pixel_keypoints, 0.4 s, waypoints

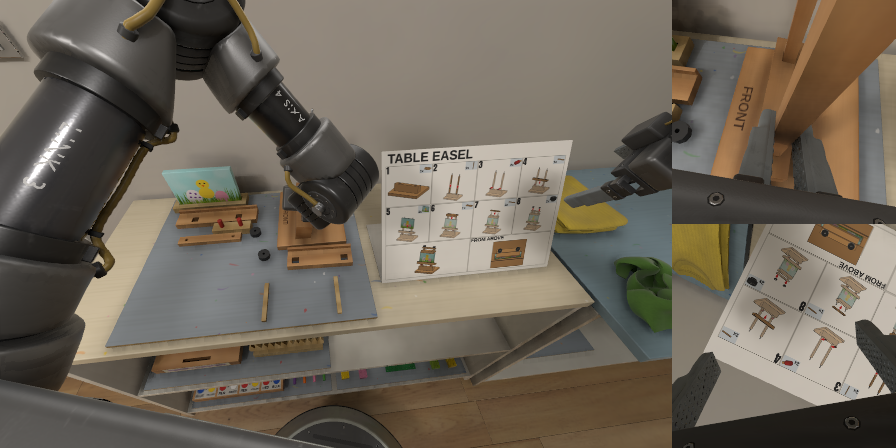R 430 -79 412, 9 15 99, -73 68 -3, 110. L -69 -58 606, -20 -9 98, 98 4 20, 15. Camera 1301, 0 -68 -73

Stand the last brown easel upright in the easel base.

R856374500 L475468514474468509466467514
